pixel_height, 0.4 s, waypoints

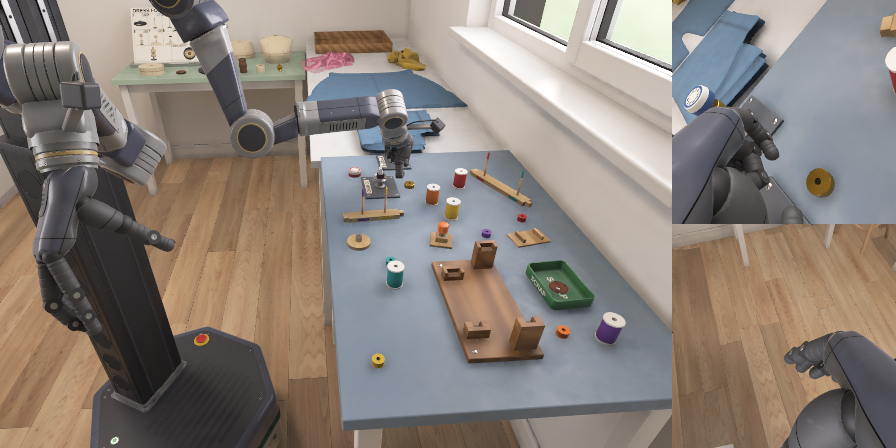R -237 336 373, 56 83 -3, -51 32 -80, 96, tips 15 -12 123, 21 106 124, 4 106 125, -13 107 122, -28 104 102. L 171 551 1027, 3 100 -1, -31 0 -95, 27, tips 17 -18 106, 16 -77 107, 6 -43 74, -10 -40 66, -21 -39 60. Base. Camera 591, -1 57 82, 100 1 0

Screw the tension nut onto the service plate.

R127281254500500500500 L403173036501500504501t500500500i500500501m500500500r500500500l500500500 B501500500
